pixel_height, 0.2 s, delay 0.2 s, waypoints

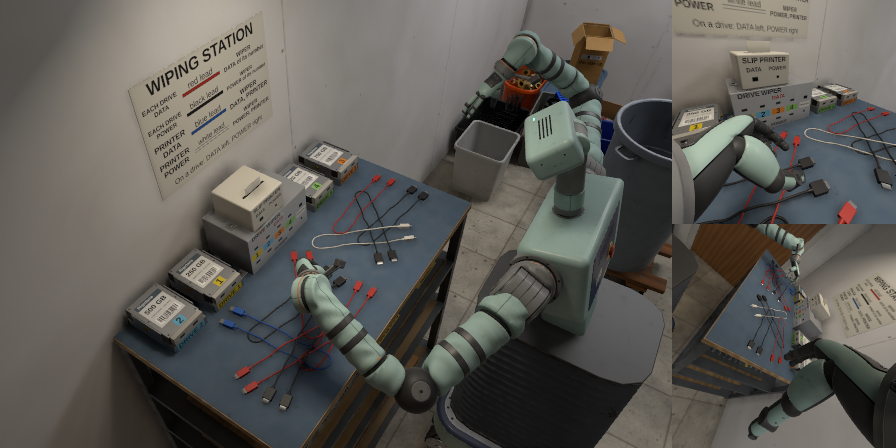R 419 899 1344, -9 98 15, -85 0 -53, 81, tips 13 -10 103, 18 89 104, 3 90 105. L -38 1025 847, 47 71 53, 76 -1 -65, 20, tips 13 -16 104, 13 -62 105, 5 -37 62. Base. Camera 1132, 0 71 70, 100 0 0

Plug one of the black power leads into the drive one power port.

R479109232t500500500 L308274054505501496501t500500500i500500500m500500500 B500500500
